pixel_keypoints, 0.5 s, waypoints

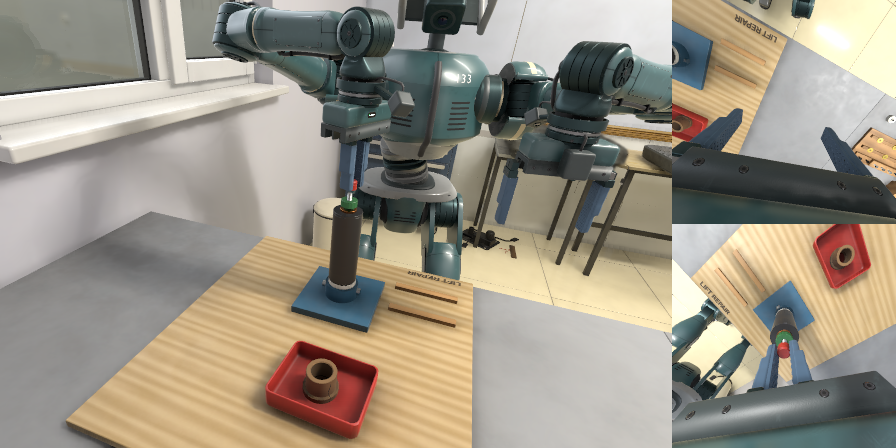R 26 -70 600, -7 89 45, -65 31 -69, 17. L 309 -8 563, -7 89 45, 99 10 -5, 110. Base. Camera 456, 7 -89 -45

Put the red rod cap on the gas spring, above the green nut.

R520327507517440497510443516 B500500500
